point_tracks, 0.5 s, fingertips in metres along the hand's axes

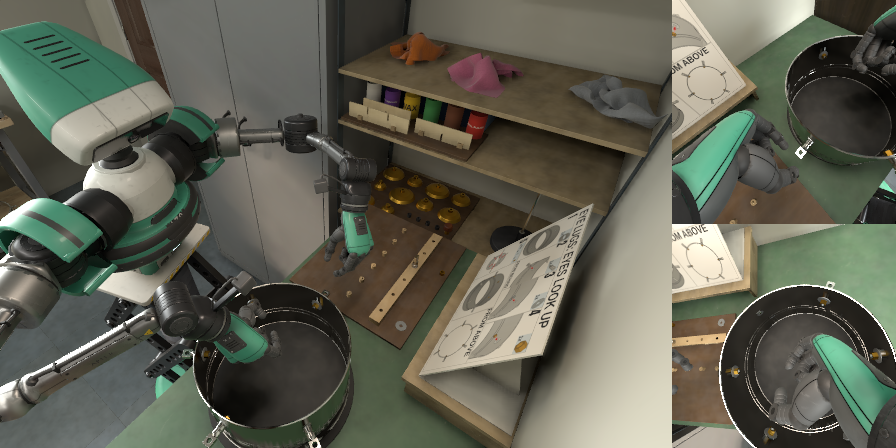R -130 194 717, 20 -6 98, 51 86 -5, 16, tips 17 25 106, 17 69 108, 7 44 74, -10 40 65, -22 39 59. L -6 92 837, -48 65 60, -50 -76 42, 15, tips 15 -26 125, 15 -68 126, 6 -44 74, -10 -40 66, -21 -39 60. Base. Camera 833, 0 -73 -68
0: (241.1, 345.9, 0.600)
1: (263.9, 314.2, 0.718)
2: (273.1, 330.4, 0.716)
3 thumb: (0.017, 0.025, 0.106)
4 index: (0.017, 0.069, 0.108)
5 middle: (0.007, 0.044, 0.074)
6 ring: (-0.010, 0.040, 0.065)
7 little: (-0.022, 0.039, 0.059)
10: (359.6, 229.9, 0.765)
11: (328.6, 257.2, 0.844)
12: (336.1, 269.5, 0.829)
13 thumb: (0.015, -0.026, 0.125)
14 index: (0.015, -0.068, 0.126)
15 middle: (0.006, -0.044, 0.074)
16 ring: (-0.010, -0.040, 0.066)
17 little: (-0.021, -0.039, 0.060)
base: (0.000, 0.000, 0.000)

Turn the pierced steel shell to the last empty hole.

0: (234.0, 345.6, 0.576)
1: (243.4, 333.1, 0.696)
2: (258.9, 344.3, 0.691)
5 middle: (0.007, 0.044, 0.073)
6 ring: (-0.010, 0.040, 0.066)
7 little: (-0.021, 0.039, 0.059)
10: (339.7, 234.9, 0.728)
11: (331.0, 265.8, 0.823)
12: (332.8, 278.2, 0.800)
14 index: (0.015, -0.067, 0.126)
